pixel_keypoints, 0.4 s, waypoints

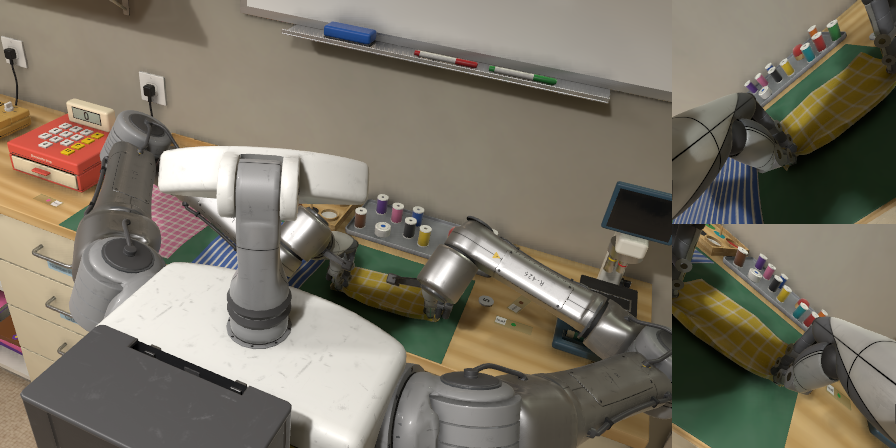R 190 172 1222, -4 77 64, 31 -60 74, 0, tips 18 48 134, 26 56 136, 4 51 135, -12 51 131. L 10 117 1280, -2 77 64, -50 55 -67, 0, tips 17 -41 136, 25 -54 136, 5 -51 135, -11 -51 132. Base. Camera 851, 7 -82 -56

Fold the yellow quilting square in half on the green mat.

R602567498592637497594627497t504533483i493477490m501490494 L504522498500591498505583498t505460480i494522490m501511494r500500500 B500500500
